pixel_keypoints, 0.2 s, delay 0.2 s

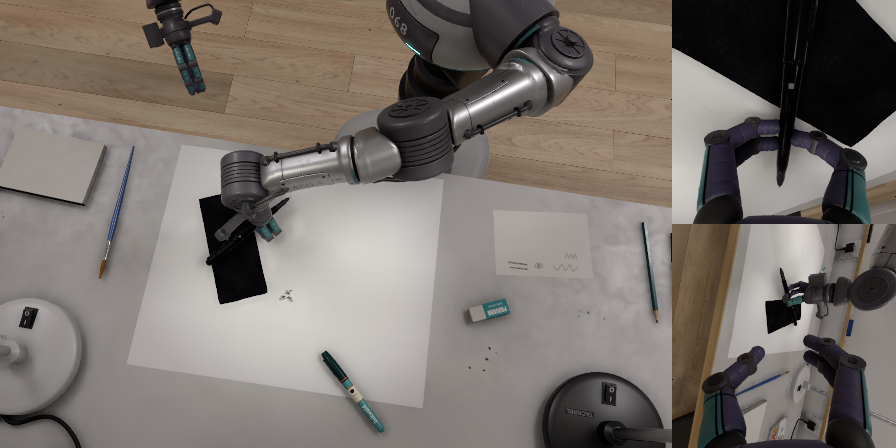R -203 -200 853, 29 92 27, 20 22 -95, 31, tips 0 -22 96, 8 21 96, -8 21 96. L -118 0 912, -1 32 95, -66 -71 24, 5, tips 0 9 83, 8 -7 84, -8 -7 84. Camera 1624, 0 -32 -95

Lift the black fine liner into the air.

R353254475383376477383381476t500500500i500500500m500500500 L438462438435469449442486455t500492495i500507496m500507496
